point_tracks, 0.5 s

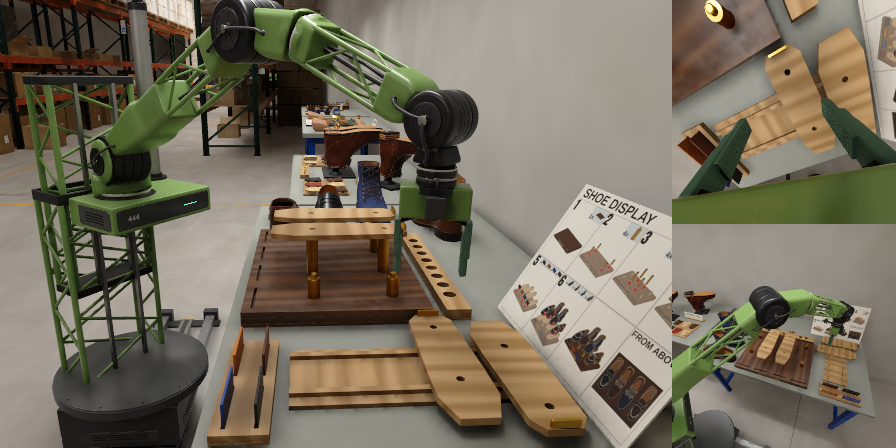R 156 70 835, -2 96 29, 99 6 -14, 95. Base. Camera 467, 1 -96 -29
0: (434.1, 195.2, 0.800)
1: (393.9, 262.5, 0.843)
2: (464.1, 267.6, 0.827)
base: (0.000, 0.000, 0.000)

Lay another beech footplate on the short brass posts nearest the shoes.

0: (454.9, 255.2, 0.761)
1: (413.1, 326.9, 0.791)
2: (484.5, 325.2, 0.799)
